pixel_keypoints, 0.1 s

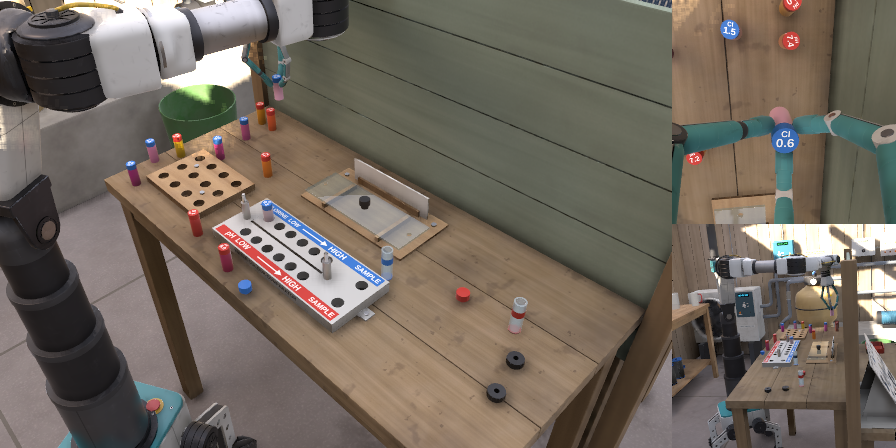R -138 -337 1417, 13 71 70, 97 -25 8, 17, tips 0 -15 198, 12 8 199, -12 7 199. Base. Camera 814, -4 -77 -64

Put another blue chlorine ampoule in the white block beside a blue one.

R429225457435300459445297459t500512496i484490494m515490494 B500500500
